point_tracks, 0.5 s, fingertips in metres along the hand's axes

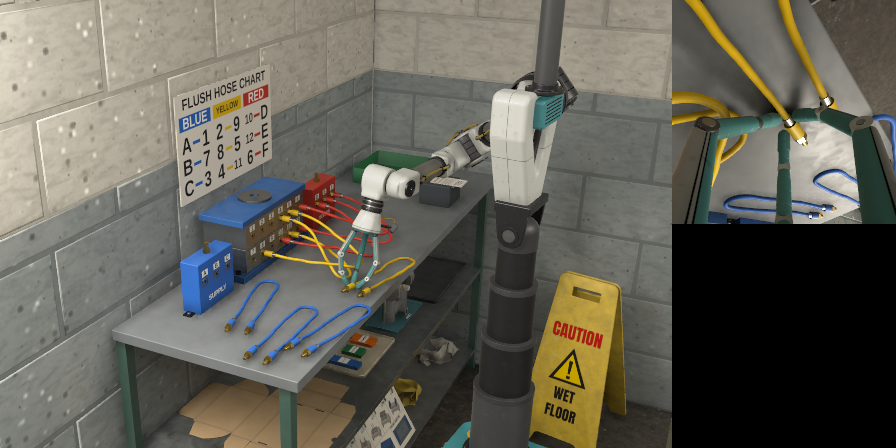R 46 161 2279, -24 96 10, -11 8 -99, 16, tips 0 -9 198, 16 9 199, -13 8 200. Base. Camera 1027, 1 -93 -38
0: (362.5, 239.4, 2.266)
1: (352.4, 280.6, 2.296)
2: (351.3, 282.5, 2.261)
3 thumb: (0.000, -0.009, 0.198)
4 index: (0.016, 0.009, 0.199)
5 middle: (-0.013, 0.008, 0.200)
base: (0.000, 0.000, 0.000)

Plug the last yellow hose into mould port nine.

0: (363.1, 241.6, 2.267)
1: (352.8, 283.2, 2.289)
2: (352.2, 284.3, 2.269)
3 thumb: (0.000, 0.005, 0.193)
4 index: (-0.005, -0.003, 0.192)
5 middle: (0.008, -0.004, 0.191)
